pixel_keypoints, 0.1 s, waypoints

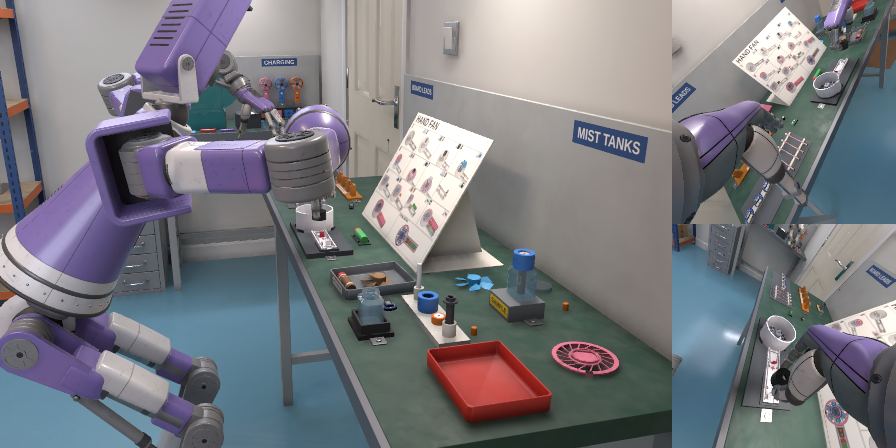R -40 -28 1332, 1 95 30, 11 -30 95, 14, tips 15 26 124, 15 66 125, 7 44 64, -10 41 57. L -210 -236 1691, 1 95 31, -93 -10 35, 96, tips 15 12 123, 21 -106 124, 4 -106 125, -13 -107 122. Base. Camera 480, -1 -95 -31

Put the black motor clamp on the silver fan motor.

R477385575477463580481459567t501508498i501492498m500500499r500500500 L421305500405369500442373500 B500500500
